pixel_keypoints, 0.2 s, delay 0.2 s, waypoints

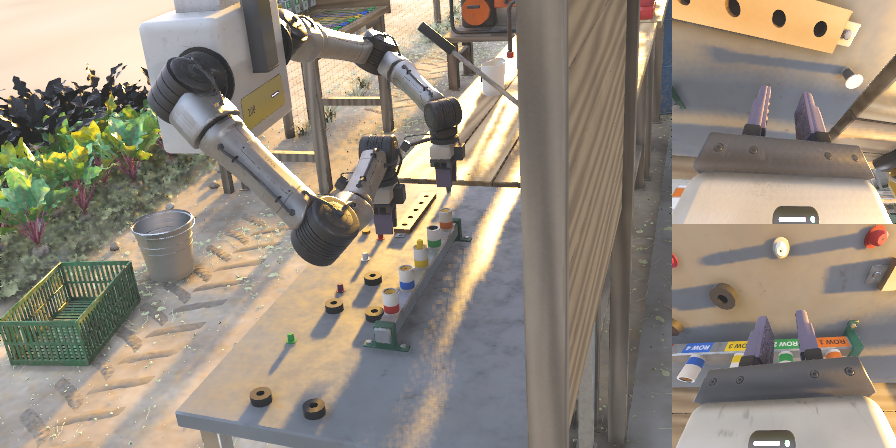R 112 3 1813, 12 91 40, 28 -42 87, 30. L 282 -114 2068, 11 91 40, 38 -42 83, 33. Camera 837, -12 -91 -40

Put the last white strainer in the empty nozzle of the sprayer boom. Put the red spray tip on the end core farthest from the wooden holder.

R539421552540499551546486550 L606360539612419537607430538
